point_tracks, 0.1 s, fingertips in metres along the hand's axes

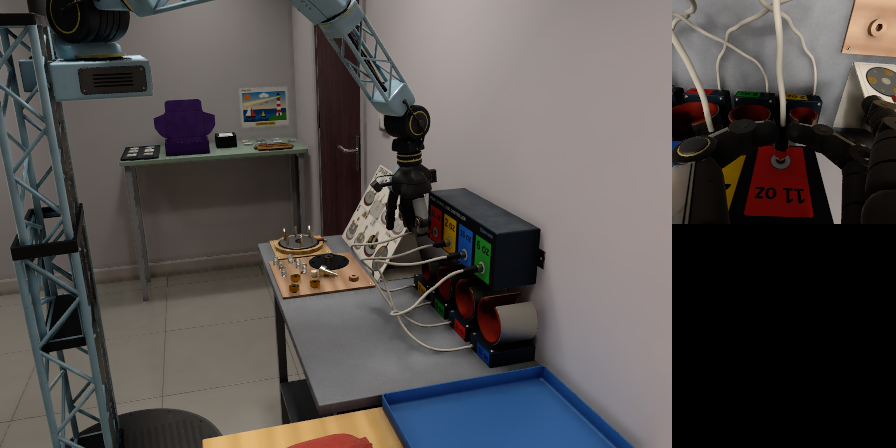R 195 20 1453, 11 93 34, -26 -30 92, 7, tips 0 -17 159, 30 94 177, 0 13 162, -30 94 177. Camera 668, -2 -95 -32
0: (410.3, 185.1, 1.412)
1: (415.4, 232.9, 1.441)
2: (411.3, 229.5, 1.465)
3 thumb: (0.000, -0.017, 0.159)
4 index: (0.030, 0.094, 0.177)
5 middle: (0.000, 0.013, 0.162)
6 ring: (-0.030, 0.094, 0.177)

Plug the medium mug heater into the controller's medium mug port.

0: (412.1, 185.1, 1.413)
1: (416.7, 232.4, 1.444)
2: (413.6, 229.9, 1.463)
3 thumb: (0.000, -0.007, 0.153)
5 middle: (0.000, -0.003, 0.152)
